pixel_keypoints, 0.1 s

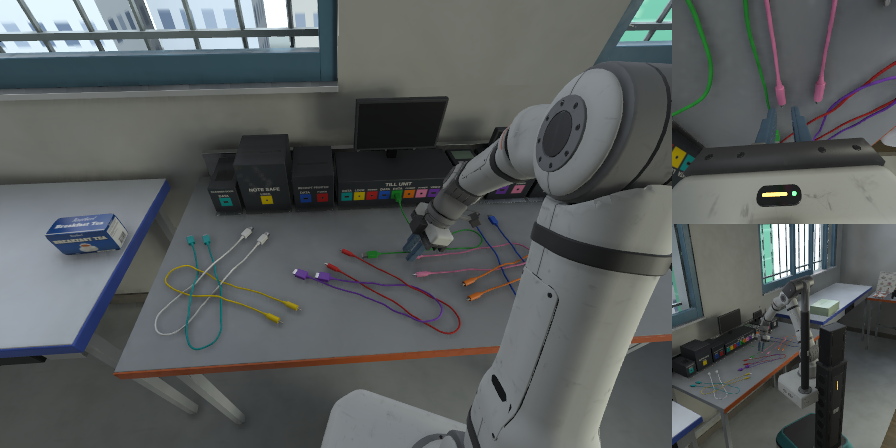R 187 71 726, -34 68 65, 13 72 -68, 21. Base. Head 17 46. Camera 603, 0 -70 -72

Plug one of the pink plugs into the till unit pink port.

R600499522571537520576556520 B500500500
